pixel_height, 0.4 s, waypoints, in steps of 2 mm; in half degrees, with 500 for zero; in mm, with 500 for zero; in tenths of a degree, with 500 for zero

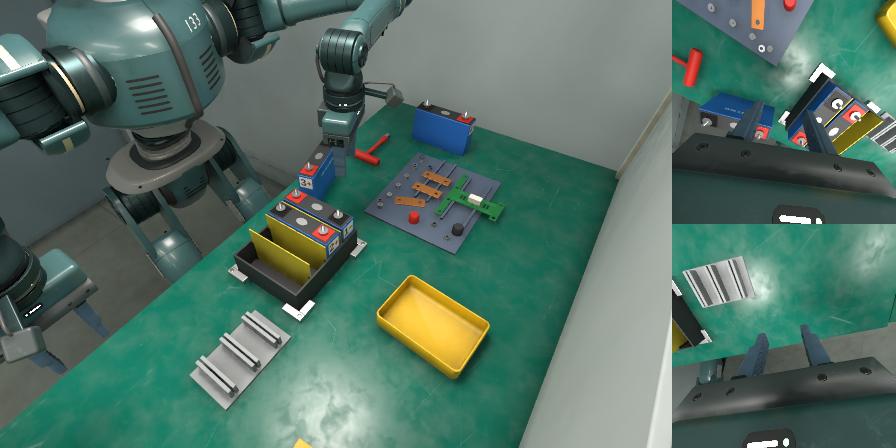R -335 434 210, 0 100 0, -59 0 -81, 46. L 0 463 595, 0 100 0, -29 0 -96, 56. Base. Camera 1425, -3 73 68, 100 4 0

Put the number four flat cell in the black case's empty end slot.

R076344496 L366144482501429500500
